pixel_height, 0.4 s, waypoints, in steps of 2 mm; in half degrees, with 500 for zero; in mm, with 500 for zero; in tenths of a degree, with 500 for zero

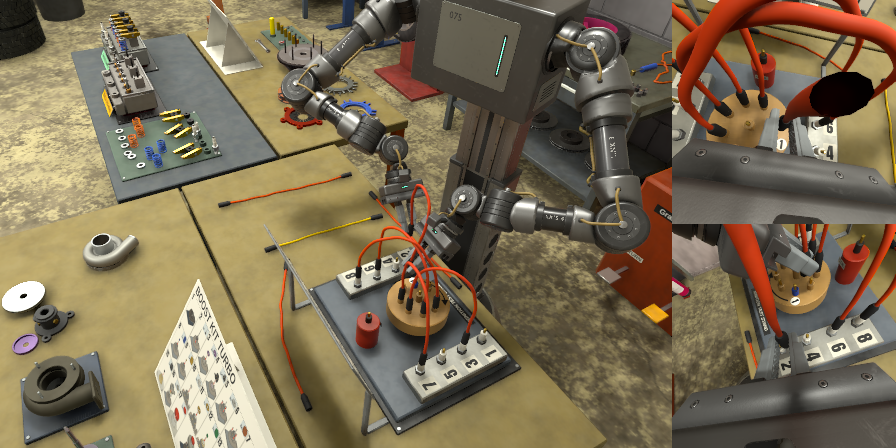R 210 896 967, 22 72 -66, -95 0 -32, 15. L 196 897 830, -62 72 -30, -42 2 91, 15. Base. Camera 1876, 1 68 74, 100 -2 0

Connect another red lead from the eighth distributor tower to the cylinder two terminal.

R417234479497503499486 L405269490499496502485 B500500500
